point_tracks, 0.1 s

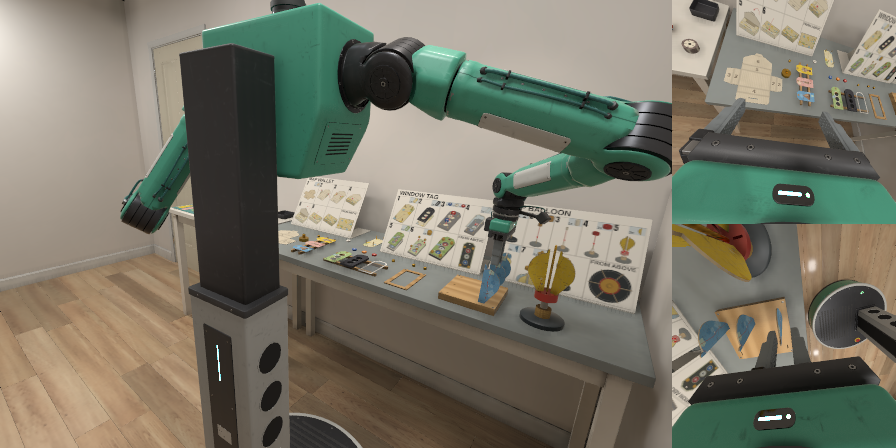R 454 99 936, -5 96 28, -62 19 -76, 21. L -425 -164 1343, 59 47 65, 72 4 -69, 110. Base. Camera 500, 2 -97 -26
0: (504.0, 217.3, 0.902)
1: (497.3, 256.3, 0.952)
2: (493.7, 260.2, 0.921)
10: (204.9, 165.3, 1.265)
11: (238.5, 181.9, 1.298)
12: (222.2, 183.2, 1.388)
base: (0.000, 0.000, 0.000)

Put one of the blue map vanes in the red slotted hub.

0: (503.2, 221.7, 0.913)
1: (496.7, 260.0, 0.963)
2: (493.1, 264.0, 0.932)
